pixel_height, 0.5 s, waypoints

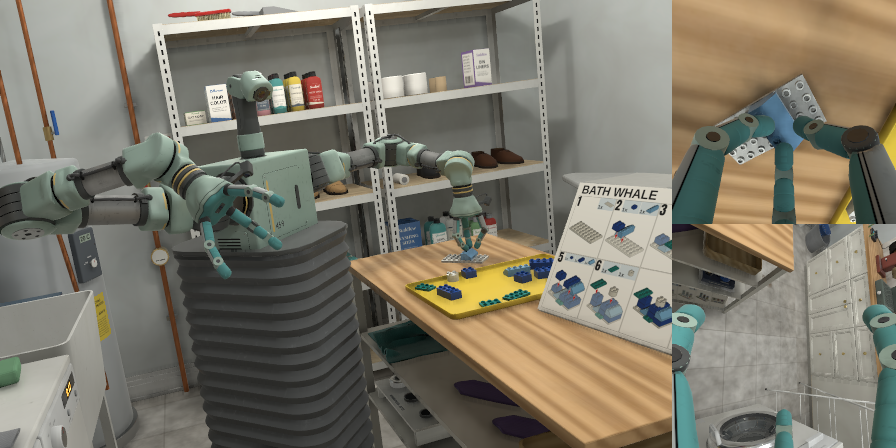R -156 195 964, 69 62 -37, -19 -34 -92, 142, tips 0 -82 147, 71 41 147, -71 41 147. L 347 452 1728, 4 100 -3, 85 -5 -53, 20, tips 0 18 147, 16 -9 147, -16 -9 147. Base. Camera 501, -3 19 98, 99 13 0

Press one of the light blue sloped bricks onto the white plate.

R258238306500500500500 L470252023500500500501t500500500i500500500m500500500 B500500500
